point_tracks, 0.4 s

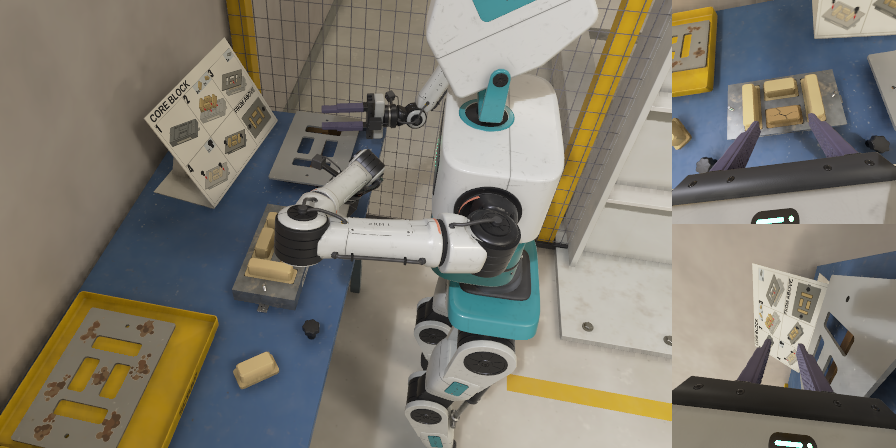R -29 -306 1671, -100 3 -3, 0 69 73, 47. L -69 17 1367, -51 51 69, 20 -71 68, 90. Base. Camera 1942, 0 -69 -73
0: (366.3, 115.7, 1.674)
1: (324.7, 107.0, 1.646)
2: (325.0, 126.2, 1.695)
10: (331.5, 202.9, 1.284)
11: (311.1, 214.0, 1.404)
12: (300.2, 247.4, 1.330)
base: (0.000, 0.000, 0.000)

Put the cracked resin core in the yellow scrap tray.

0: (366.3, 115.8, 1.674)
1: (324.6, 107.1, 1.646)
2: (324.9, 126.3, 1.695)
10: (326.9, 207.6, 1.296)
11: (307.2, 218.0, 1.416)
12: (296.2, 251.6, 1.343)
